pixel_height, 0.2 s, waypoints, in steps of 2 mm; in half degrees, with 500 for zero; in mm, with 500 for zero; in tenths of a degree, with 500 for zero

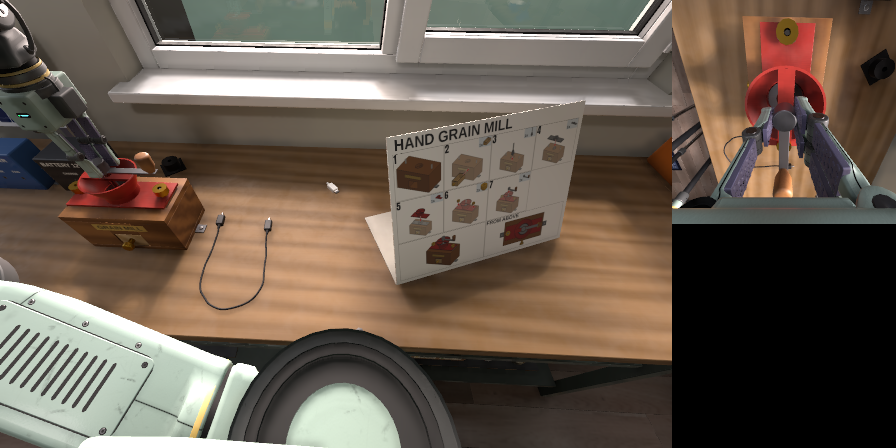R -449 339 408, 0 100 -1, 3 1 100, 24. Base. Camera 1342, 0 79 61, 100 0 0

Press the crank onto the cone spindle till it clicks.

R098164499500500500487 B500499500
